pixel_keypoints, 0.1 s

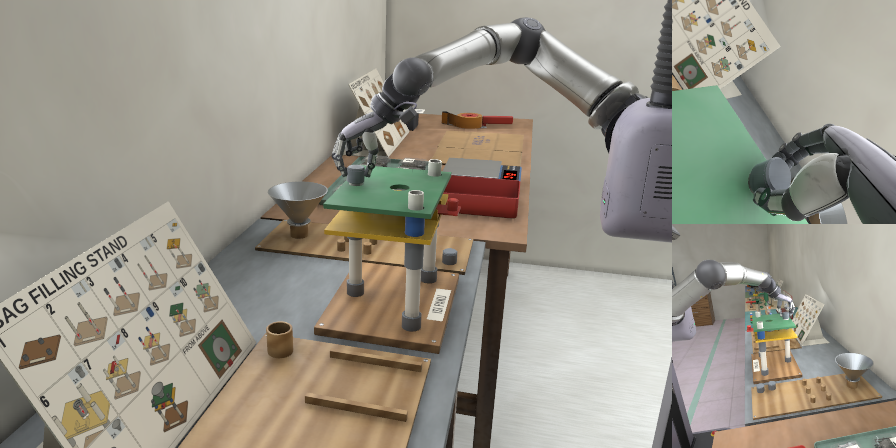R 37 -103 1191, -2 93 36, -99 -6 11, 29, tips 14 17 105, 19 59 105, 5 58 105, -8 36 47. Base. Camera 617, -1 -93 -37

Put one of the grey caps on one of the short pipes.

R519312493533408493504406494t500498500i500503500m500503500r500500500 B500500500
